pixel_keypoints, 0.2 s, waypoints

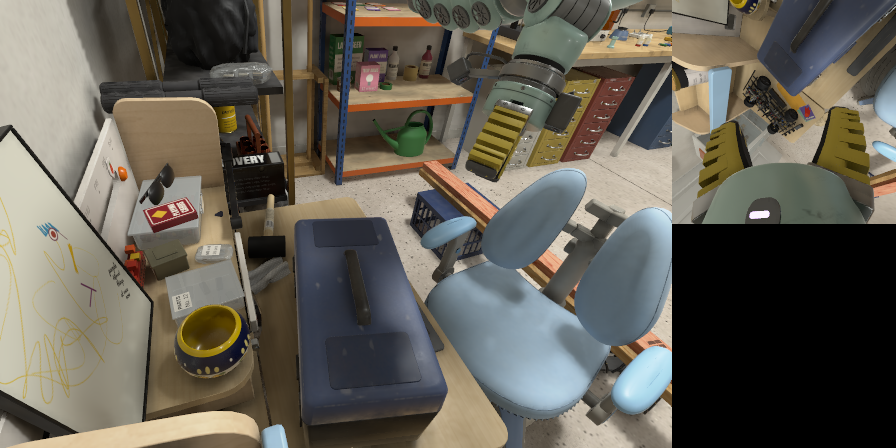R 181 -64 428, -37 89 26, 45 -7 89, 76. Camera 649, 6 -78 -63

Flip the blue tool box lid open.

R700302553638419533651447509
